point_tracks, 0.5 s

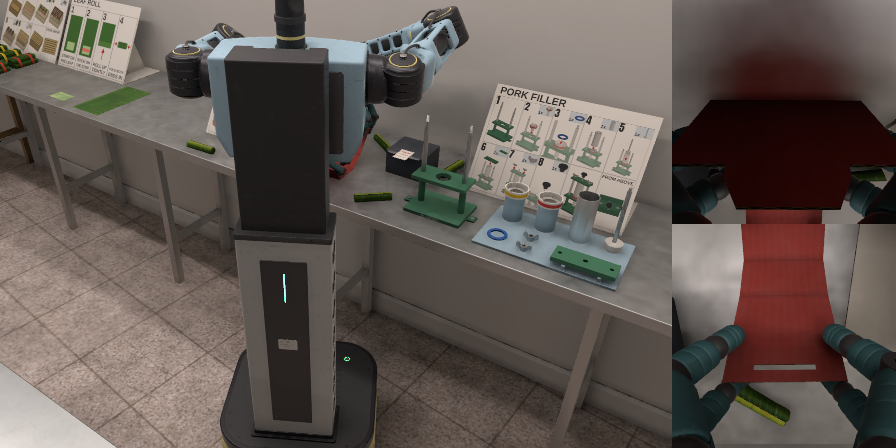R 59 -289 1829, -7 89 46, -84 -31 46, 55, tips 19 -36 131, 19 36 131, -19 36 131, -19 -36 131. L -8 -165 1788, 33 39 86, -84 -30 46, 39, tips 19 28 112, 19 -28 112, -19 -28 112, -19 28 112. Base. Camera 1639, 0 -83 -55
0: (358.2, 87.8, 1.774)
1: (365.2, 130.1, 1.812)
2: (344.1, 124.3, 1.846)
3: (0.019, -0.036, 0.131)
4: (0.019, 0.036, 0.131)
5: (-0.019, 0.036, 0.131)
6: (-0.019, -0.036, 0.131)
10: (318.0, 146.7, 1.685)
11: (324.0, 164.5, 1.802)
12: (340.7, 169.8, 1.774)
13: (0.019, 0.028, 0.112)
14: (0.019, -0.028, 0.112)
15: (-0.019, -0.028, 0.112)
16: (-0.019, 0.028, 0.112)
base: (0.000, 0.000, 0.000)

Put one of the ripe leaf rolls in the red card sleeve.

0: (347.3, 83.5, 1.715)
1: (350.3, 128.3, 1.732)
2: (328.6, 122.4, 1.766)
3: (0.019, -0.035, 0.131)
5: (-0.019, 0.035, 0.131)
6: (-0.019, -0.036, 0.132)
10: (317.7, 148.1, 1.688)
11: (323.3, 165.6, 1.805)
12: (341.0, 171.1, 1.776)
13: (0.019, 0.030, 0.114)
14: (0.019, -0.030, 0.114)
